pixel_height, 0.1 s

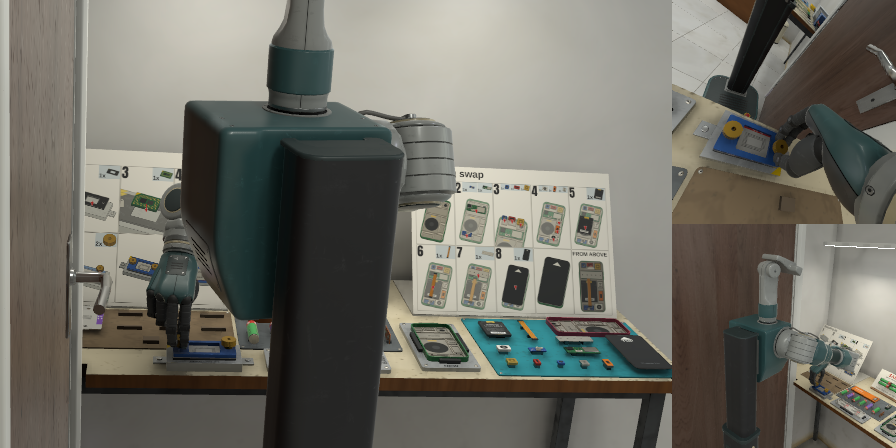R -197 726 1656, 1 100 -3, -3 -3 -100, 15, tips 13 29 124, 23 60 125, 6 60 124, -10 40 61, -21 40 55. Base. Camera 768, 3 29 96, 100 -9 0

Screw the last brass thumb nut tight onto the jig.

R181337041500555500485t505521494i499489497m500491497r500501497l500500498 B500500500
